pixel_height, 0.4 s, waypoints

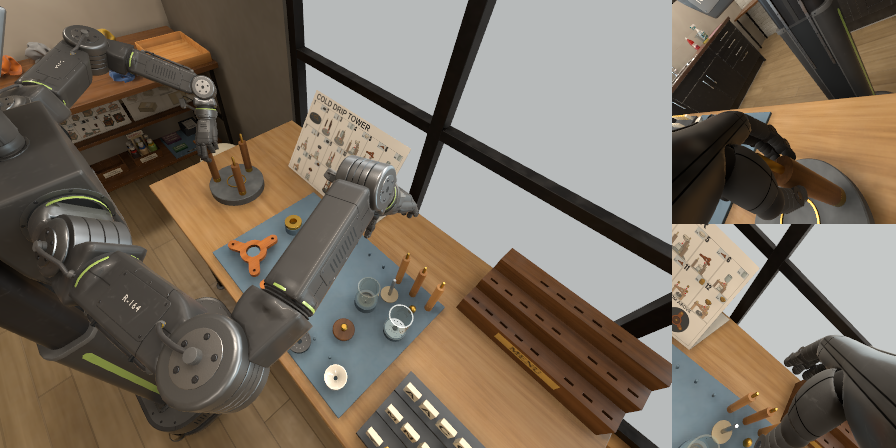R 114 485 395, 0 100 0, 74 0 67, 81, tips 13 -10 103, 18 89 104, 3 90 105, -11 90 102, -24 88 86. L -400 676 816, -1 100 0, -1 0 100, 25, tips 14 -22 104, 21 -58 105, 5 -60 105, -8 -36 47, -18 -35 43. Base. Camera 820, 2 78 62, 100 -3 0

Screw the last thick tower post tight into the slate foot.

R384219335 L207154144500398499501t500501500i500500500m500501500r500500500l500501502 B500500500
